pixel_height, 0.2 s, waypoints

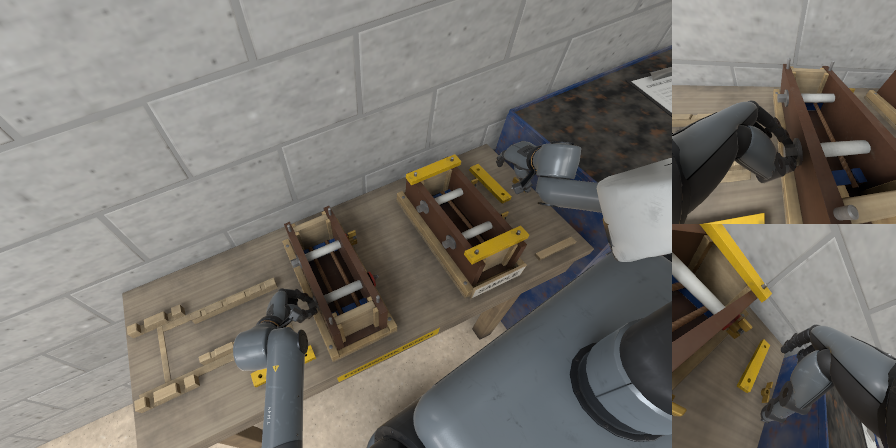R 406 791 682, 26 95 18, -37 -7 93, 59, tips 17 -5 123, 28 97 125, 6 43 74, -13 40 67. L -152 846 351, 59 76 26, 54 -13 -83, 6, tips 17 -29 123, 24 -58 125, 6 -45 63, -14 -43 57. Base. Camera 931, -8 82 57, 100 10 0

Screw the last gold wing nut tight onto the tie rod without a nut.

R519170115507502485501t500500500i500500500m500500500r500500500 L307305084500500500494t503484495i499514494m500500500r500500500 B500500500
